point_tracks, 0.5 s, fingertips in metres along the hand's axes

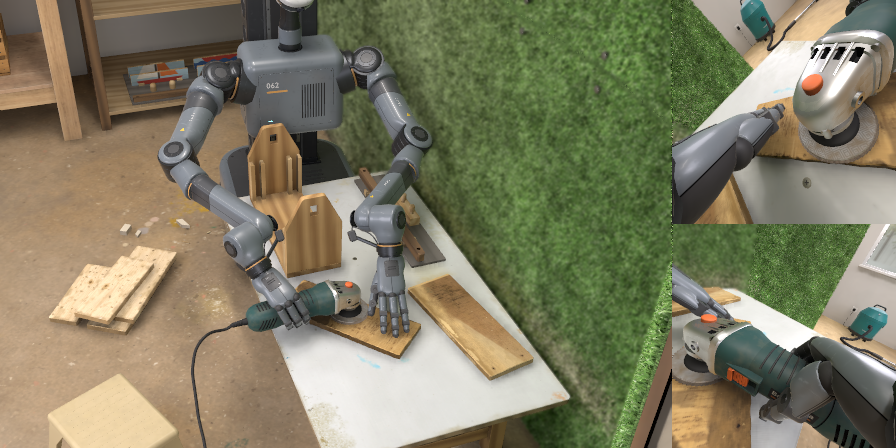R -93 218 1998, 31 73 61, 51 41 -76, 38, tips 25 12 126, 26 73 125, 6 60 124, -14 57 119. L 117 203 2083, -3 72 69, -13 -69 71, 29, tips 58 -103 74, 33 -143 96, 6 -153 101, -22 -145 97. Base. Camera 1711, 1 -81 -59
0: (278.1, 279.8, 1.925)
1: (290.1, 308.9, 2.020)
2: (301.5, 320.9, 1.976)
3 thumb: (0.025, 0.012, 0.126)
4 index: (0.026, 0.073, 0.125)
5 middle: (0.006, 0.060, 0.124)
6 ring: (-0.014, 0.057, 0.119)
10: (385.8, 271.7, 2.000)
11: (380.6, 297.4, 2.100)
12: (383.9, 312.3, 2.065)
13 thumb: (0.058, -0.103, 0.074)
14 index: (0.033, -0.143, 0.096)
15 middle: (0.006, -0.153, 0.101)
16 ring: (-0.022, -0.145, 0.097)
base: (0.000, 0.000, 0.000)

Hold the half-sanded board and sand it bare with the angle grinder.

0: (276.0, 282.5, 1.916)
1: (289.1, 313.0, 2.006)
2: (297.6, 322.1, 1.973)
3 thumb: (0.026, 0.037, 0.124)
4 index: (0.025, 0.054, 0.120)
5 middle: (0.006, 0.050, 0.120)
6 ring: (-0.014, 0.054, 0.118)
10: (386.7, 277.8, 2.009)
11: (381.1, 301.7, 2.109)
12: (383.3, 312.6, 2.088)
13 thumb: (0.058, -0.104, 0.074)
15 middle: (0.006, -0.128, 0.121)
